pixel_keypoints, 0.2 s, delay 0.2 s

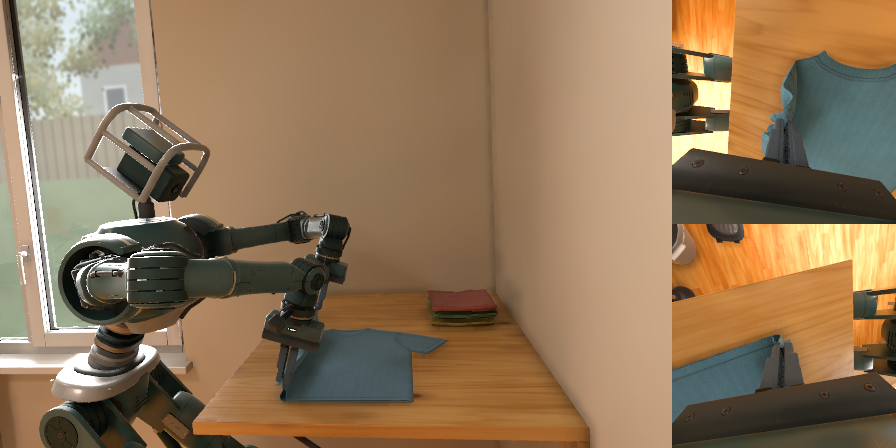R -104 302 998, -21 97 15, -96 -23 12, 4. L -50 209 1310, -22 96 14, 96 24 -11, 4. Base. Camera 451, -6 -99 -11

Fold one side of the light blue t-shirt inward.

R472645497460730498447722498 L512562495502628496492622496 B500500500
